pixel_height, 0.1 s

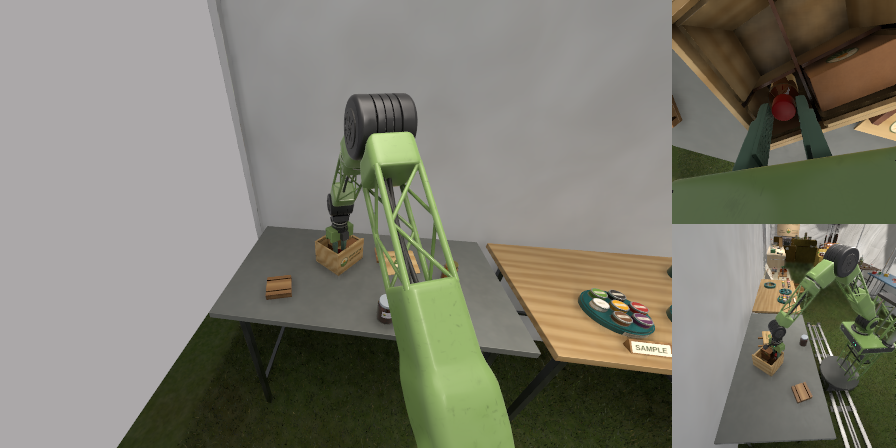R 15 686 831, 0 100 -1, 82 1 57, 31. Base. Camera 775, 0 54 84, 100 0 0

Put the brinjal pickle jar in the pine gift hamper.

R338249104 B500500500
